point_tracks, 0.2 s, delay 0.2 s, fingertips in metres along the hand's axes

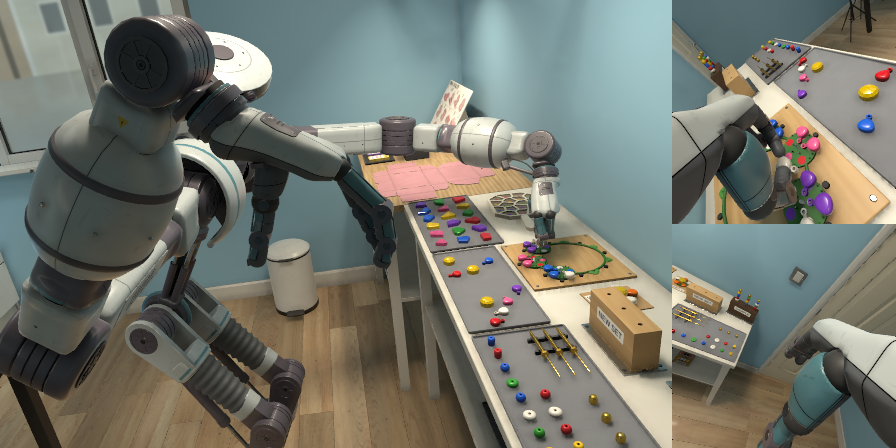R -20 28 598, 14 92 37, 98 -7 -19, 119, tips 21 -14 152, 30 130 154, 6 130 155. L 541 49 1416, 13 92 37, 17 -38 91, 6, tips 24 -38 133, 27 -74 136, 9 -55 79. Camera 1546, -13 -92 -37
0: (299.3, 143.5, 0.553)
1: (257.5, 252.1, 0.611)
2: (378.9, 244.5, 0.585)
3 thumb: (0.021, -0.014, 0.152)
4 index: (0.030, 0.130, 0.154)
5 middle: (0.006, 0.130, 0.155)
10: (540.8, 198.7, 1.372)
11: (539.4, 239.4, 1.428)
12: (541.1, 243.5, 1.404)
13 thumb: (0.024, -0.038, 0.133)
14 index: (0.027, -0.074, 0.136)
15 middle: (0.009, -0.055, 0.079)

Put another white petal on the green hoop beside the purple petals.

0: (298.7, 144.4, 0.553)
1: (256.8, 252.9, 0.611)
2: (378.4, 245.3, 0.584)
10: (546.8, 202.4, 1.385)
11: (546.2, 242.7, 1.439)
12: (545.4, 245.9, 1.422)
13 thumb: (0.025, -0.046, 0.130)
14 index: (0.028, -0.068, 0.133)
